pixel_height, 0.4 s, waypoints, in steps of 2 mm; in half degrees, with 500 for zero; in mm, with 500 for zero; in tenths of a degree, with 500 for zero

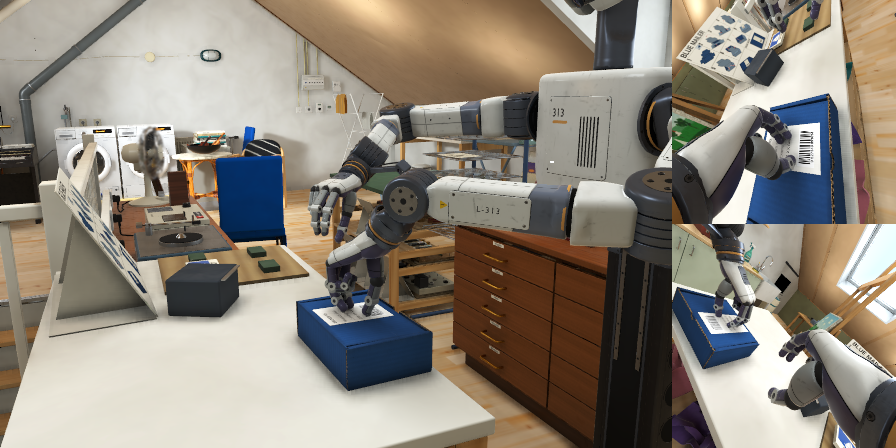R -17 263 1109, -23 90 -36, -48 -43 -76, 52, tips 15 13 124, 24 80 125, 7 80 125, -10 40 66, -21 39 59. L 26 335 894, -4 100 -1, 80 2 -60, 25, tips 14 -27 124, 24 -67 125, 6 -67 125, -10 -40 66, -22 -39 59. Base. Camera 1264, -1 22 98, 100 3 0

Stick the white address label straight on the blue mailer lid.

R328232500500500499499t500500500r500500500l500500500 L373296469499499500501t502501500i500498500m500501500r500500499l500500500 B500500500
